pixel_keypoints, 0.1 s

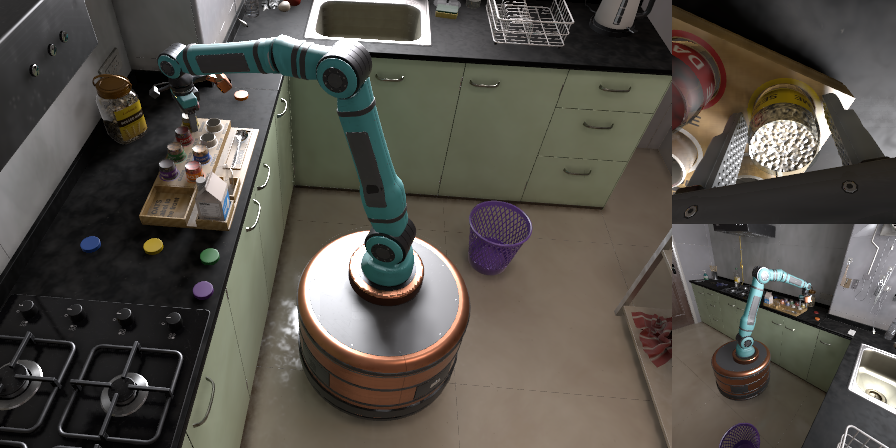R -477 -332 1776, -1 68 74, -54 -63 57, 62. Base. Camera 1953, 2 -68 -73

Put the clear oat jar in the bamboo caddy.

R347299498359355498349336498 B500500500
